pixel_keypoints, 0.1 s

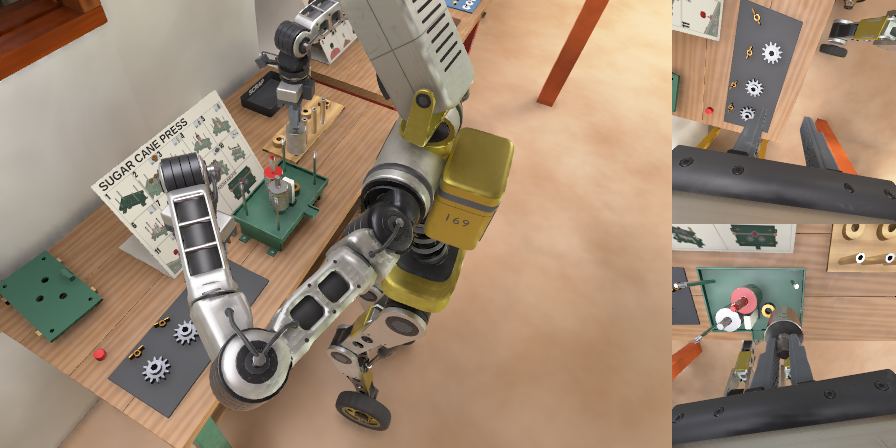R -100 -256 1057, -5 61 79, 25 -76 60, 13. L -231 58 787, -5 61 79, 92 34 -20, 42. Base. Camera 975, 5 -61 -79

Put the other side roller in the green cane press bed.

R458310508457375510460367503 L361485500 B500500500
